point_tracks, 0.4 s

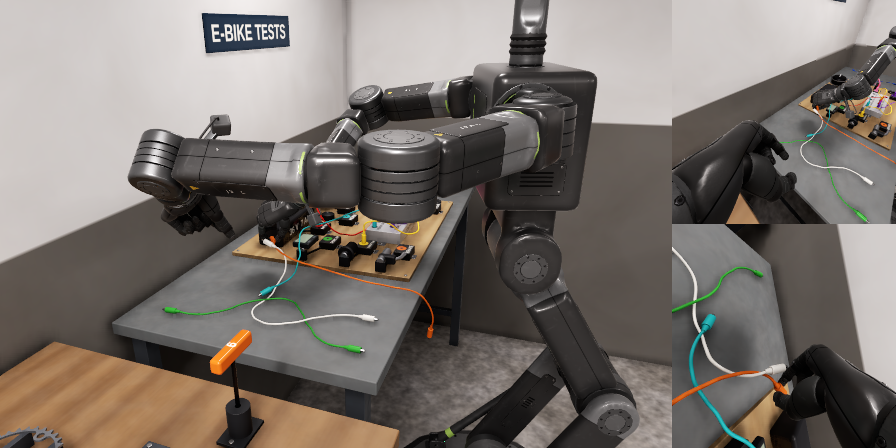R -164 38 1344, -10 64 76, -98 6 -18, 1, tips 15 36 124, 16 59 125, 7 45 63, -10 43 56, -22 42 51. L -189 8 865, 47 63 62, 62 26 -74, 10, tips 15 -29 124, 15 -65 126, 6 -44 74, -10 -40 65, -22 -39 59. Base. Camera 1421, -2 -94 -35
0: (272.4, 207.1, 1.252)
1: (276.1, 237.4, 1.345)
2: (268.0, 237.9, 1.342)
3: (0.015, 0.036, 0.124)
4: (0.016, 0.059, 0.125)
5: (0.007, 0.045, 0.063)
6: (-0.010, 0.043, 0.056)
7: (-0.022, 0.042, 0.051)
10: (175.1, 178.7, 0.791)
11: (226.5, 230.0, 0.854)
12: (218.1, 225.2, 0.877)
13: (0.015, -0.029, 0.124)
14: (0.015, -0.065, 0.126)
15: (0.006, -0.044, 0.074)
16: (-0.010, -0.040, 0.065)
17: (-0.022, -0.039, 0.059)
base: (0.000, 0.000, 0.000)

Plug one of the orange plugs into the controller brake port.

0: (270.8, 190.9, 1.257)
1: (275.3, 226.9, 1.338)
2: (267.6, 227.4, 1.335)
3: (0.016, 0.048, 0.120)
4: (0.017, 0.047, 0.121)
7: (-0.021, 0.042, 0.051)
10: (175.0, 178.9, 0.791)
11: (226.3, 230.2, 0.854)
12: (218.0, 225.4, 0.876)
13: (0.015, -0.028, 0.124)
14: (0.016, -0.064, 0.125)
17: (-0.021, -0.039, 0.059)
